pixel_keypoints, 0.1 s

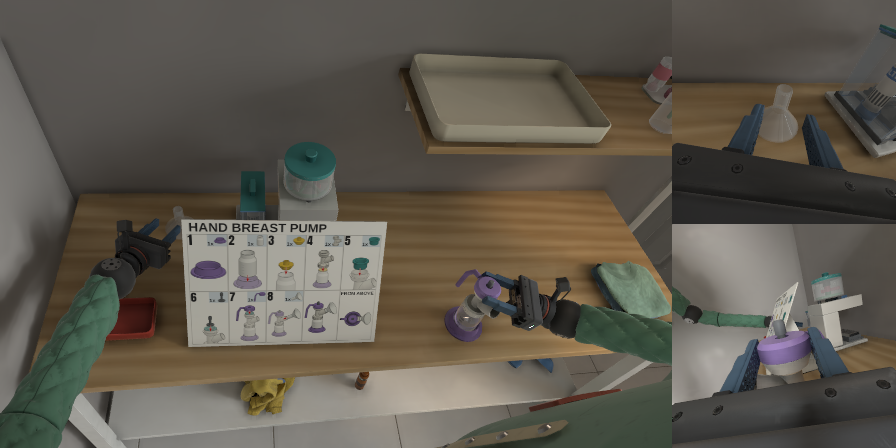R 337 143 1040, -91 -36 -19, 16 -75 65, 55. L -416 9 1149, 23 -51 83, 95 29 -8, 46. Base. Camera 1014, 12 -63 -77

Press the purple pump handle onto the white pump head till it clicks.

R695622499650615506648579500 L302544500342510501318498500 B500500500
